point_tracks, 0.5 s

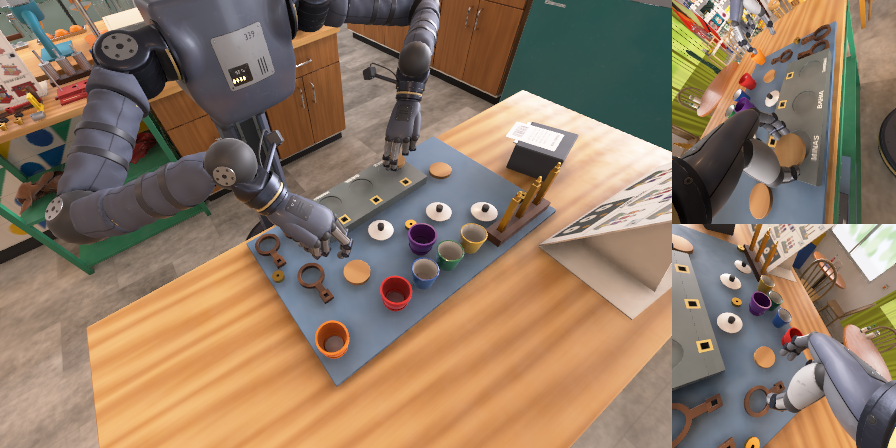R -29 40 579, 10 62 78, 96 16 -25, 64, tips 15 9 125, 24 88 126, 6 88 125, -10 40 65, -21 39 58. L 149 -170 784, 10 63 77, 33 -76 57, 50, tips 15 -15 125, 24 -80 125, 6 -80 125, -10 -42 56, -22 -42 51. Base. Camera 589, -10 -62 -78
0: (309.5, 201.1, 0.485)
1: (299.2, 240.1, 0.589)
2: (341.2, 248.1, 0.568)
3: (0.015, 0.009, 0.125)
4: (0.024, 0.088, 0.126)
5: (0.006, 0.088, 0.125)
6: (-0.010, 0.040, 0.065)
7: (-0.021, 0.039, 0.058)
10: (395.7, 114.2, 0.691)
11: (396.3, 148.1, 0.804)
12: (390.4, 165.4, 0.764)
13: (0.015, -0.015, 0.125)
14: (0.024, -0.080, 0.125)
15: (0.006, -0.080, 0.125)
16: (-0.010, -0.042, 0.056)
17: (-0.022, -0.042, 0.051)
base: (0.000, 0.000, 0.000)

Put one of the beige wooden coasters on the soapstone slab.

0: (348.3, 223.3, 0.525)
1: (330.7, 260.8, 0.623)
2: (375.4, 260.1, 0.612)
3: (0.015, 0.004, 0.125)
4: (0.024, 0.089, 0.125)
5: (0.006, 0.089, 0.125)
6: (-0.010, 0.040, 0.066)
7: (-0.021, 0.039, 0.060)
10: (391.0, 119.7, 0.692)
11: (391.4, 154.4, 0.801)
12: (387.2, 168.4, 0.769)
13: (0.016, -0.027, 0.123)
14: (0.024, -0.075, 0.125)
15: (0.006, -0.074, 0.124)
16: (-0.010, -0.042, 0.057)
17: (-0.021, -0.042, 0.051)
